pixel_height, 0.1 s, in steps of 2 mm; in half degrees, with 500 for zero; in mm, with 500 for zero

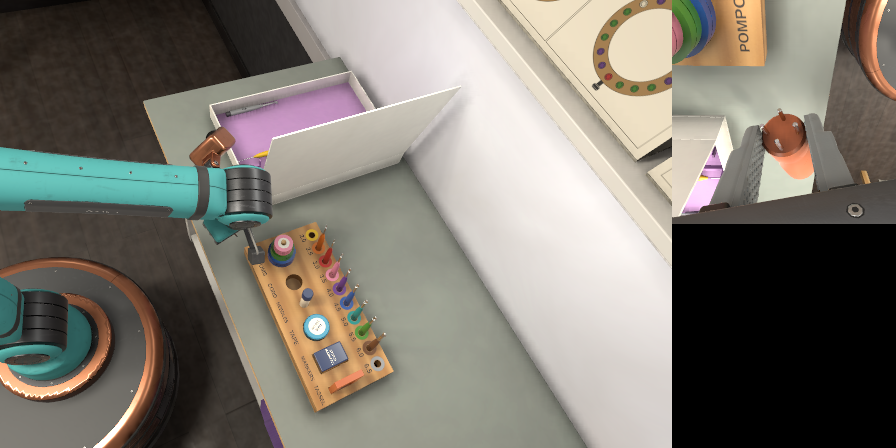R -51 853 433, -11 96 25, -77 7 -64, 32. Camera 1743, 16 87 47, 98 -18 0

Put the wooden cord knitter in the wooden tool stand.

R235235456484497482495
